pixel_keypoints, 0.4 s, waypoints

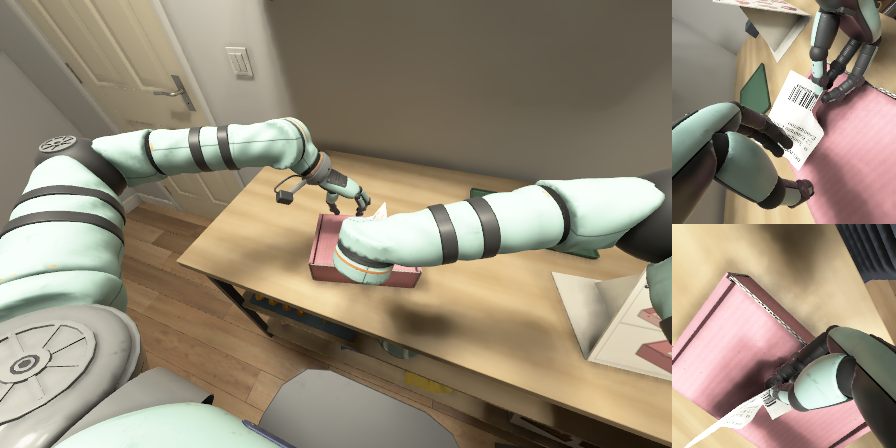R 81 43 480, 20 -43 88, -5 89 45, 0, tips 11 39 103, 18 41 105, 3 42 104. L 26 -28 507, 10 54 83, -99 -3 14, 36, tips 13 -16 104, 17 -64 105, 4 -65 105. Base. Head 21 42. Camera 513, -5 -65 -76

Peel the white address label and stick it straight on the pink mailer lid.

R533583500t506515493i498486493m501494497 L530428551519482541539482544t500496500i501504500m500502501 B500500500
